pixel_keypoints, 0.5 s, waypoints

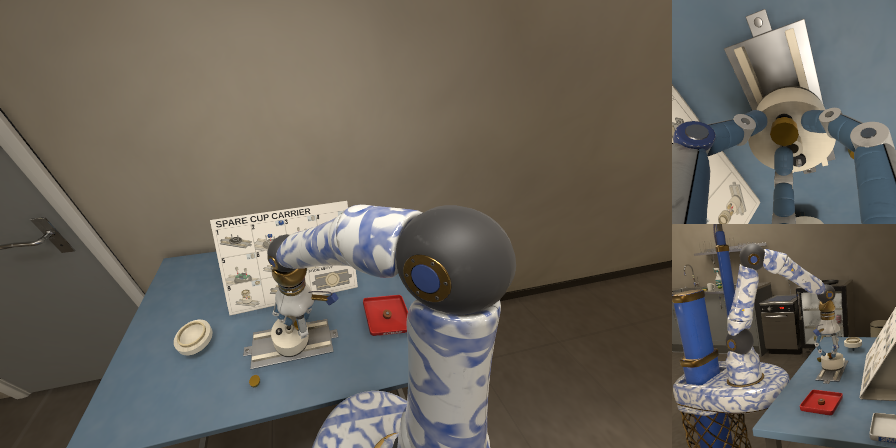R -97 257 625, 0 80 61, -59 49 -64, 35, tips 0 -25 147, 22 13 146, -22 12 147. Base. Camera 678, 0 -80 -60

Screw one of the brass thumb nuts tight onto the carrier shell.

R457603500460636493464654507t500511500i490494500m507496500 B500500500
